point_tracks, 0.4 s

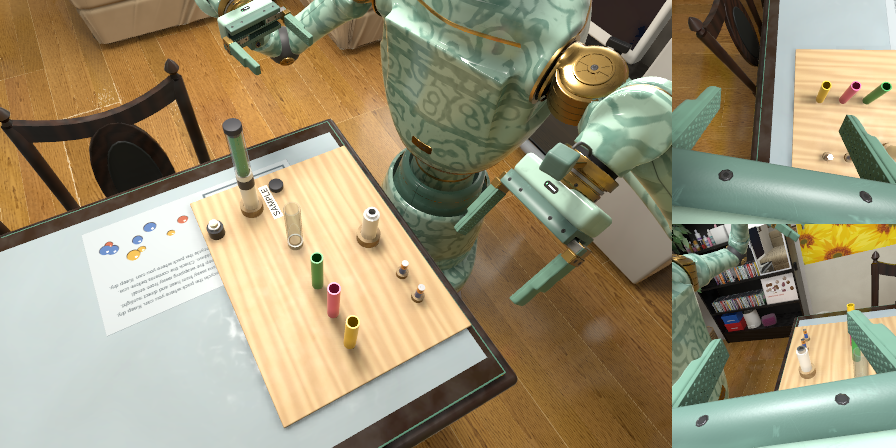R -100 -314 800, 66 69 -31, -75 57 -33, 110. L 191 41 536, -58 71 40, -35 -66 67, 110. Base. Camera 1568, 2 -54 -84
0: (241.7, 15.3, 0.837)
1: (308.0, 36.0, 0.822)
2: (251.5, 67.1, 0.779)
10: (568.9, 183.7, 0.488)
11: (462.6, 221.9, 0.580)
12: (525.0, 297.8, 0.493)
base: (0.000, 0.000, 0.000)

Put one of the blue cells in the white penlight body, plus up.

0: (243.1, 14.9, 0.836)
1: (309.5, 35.8, 0.821)
2: (252.9, 66.8, 0.778)
10: (571.6, 184.6, 0.489)
11: (464.7, 222.5, 0.580)
12: (527.5, 298.6, 0.493)
base: (-0.028, 0.057, -0.014)
